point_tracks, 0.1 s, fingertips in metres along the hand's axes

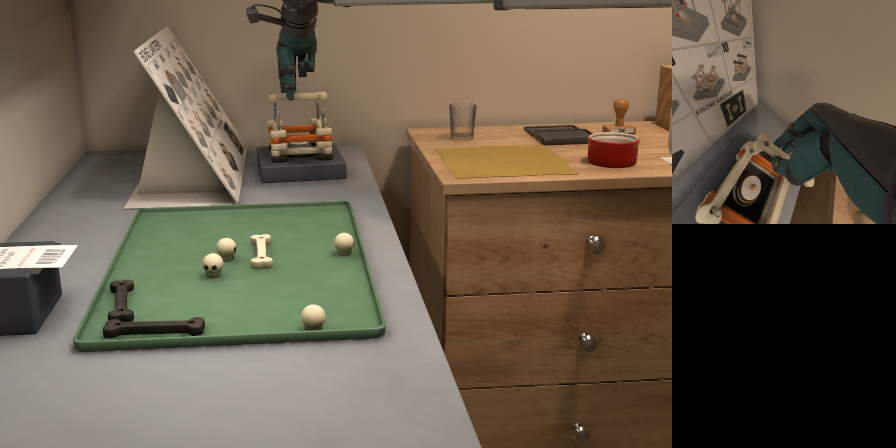R -91 -256 1680, 1 97 25, -15 -25 96, 9, tips 14 34 122, 23 58 122, 6 58 123, -8 29 64, -17 31 56. Base. Camera 431, -2 -95 -31
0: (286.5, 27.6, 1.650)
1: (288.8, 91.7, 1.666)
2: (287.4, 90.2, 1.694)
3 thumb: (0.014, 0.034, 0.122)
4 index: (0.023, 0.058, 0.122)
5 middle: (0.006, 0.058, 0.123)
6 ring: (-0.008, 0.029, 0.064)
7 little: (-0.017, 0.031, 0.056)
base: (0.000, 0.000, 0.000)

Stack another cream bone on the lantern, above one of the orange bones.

0: (286.3, 28.1, 1.650)
1: (288.4, 92.0, 1.671)
2: (287.5, 91.0, 1.690)
3 thumb: (0.015, 0.044, 0.119)
4 index: (0.022, 0.054, 0.120)
5 middle: (0.006, 0.053, 0.121)
6 ring: (-0.008, 0.029, 0.063)
7 little: (-0.017, 0.031, 0.058)
